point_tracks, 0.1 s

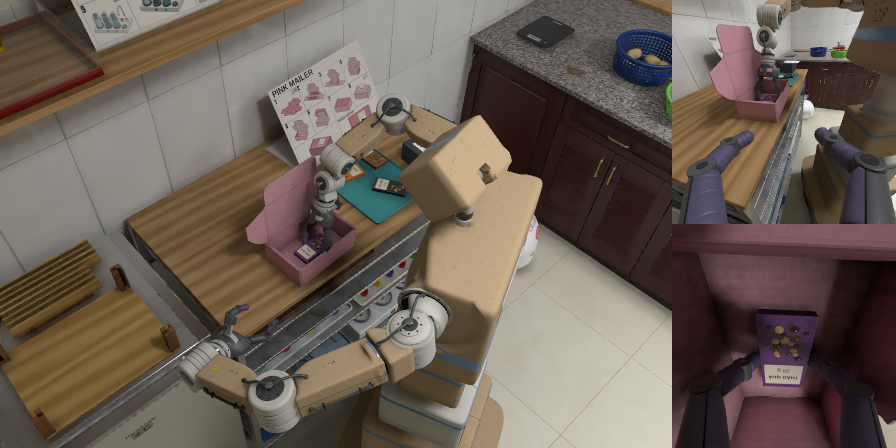R -69 67 1902, -21 80 56, 71 53 -47, 50, tips 0 -34 146, 0 33 146. L -190 226 1564, 49 -41 77, 86 38 -34, 70, tips 0 44 146, 0 -43 147. Base. Camera 1484, 0 -67 -75
0: (320.1, 213.2, 1.834)
1: (304.0, 239.2, 1.918)
2: (320.2, 252.0, 1.885)
3: (0.000, -0.034, 0.146)
4: (0.000, 0.033, 0.146)
10: (227.6, 341.9, 1.471)
11: (272.9, 323.0, 1.549)
12: (242.9, 307.3, 1.580)
13: (0.000, 0.044, 0.146)
14: (0.000, -0.043, 0.147)
base: (0.000, 0.000, 0.000)

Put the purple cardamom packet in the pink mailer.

0: (320.3, 213.1, 1.834)
1: (305.8, 240.4, 1.915)
2: (318.6, 250.5, 1.888)
3: (0.000, -0.029, 0.145)
4: (0.000, 0.026, 0.145)
10: (227.6, 341.8, 1.472)
11: (272.9, 322.9, 1.549)
12: (242.9, 307.1, 1.580)
13: (0.000, 0.043, 0.147)
